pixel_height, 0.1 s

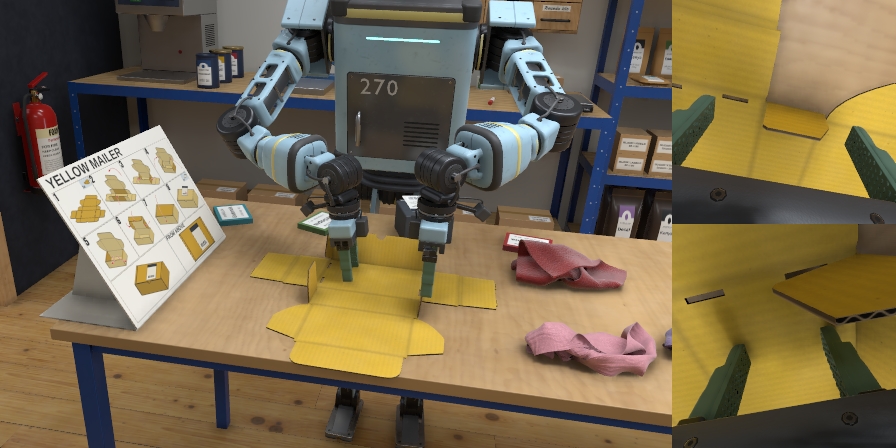R 50 555 1114, 15 99 -3, 21 0 98, 60. L 193 502 987, -1 100 1, -21 1 -98, 109. Base. Camera 571, 1 38 93, 100 -3 0

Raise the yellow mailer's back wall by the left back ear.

R349271006501499500501 L428275069500499500500 B500500500
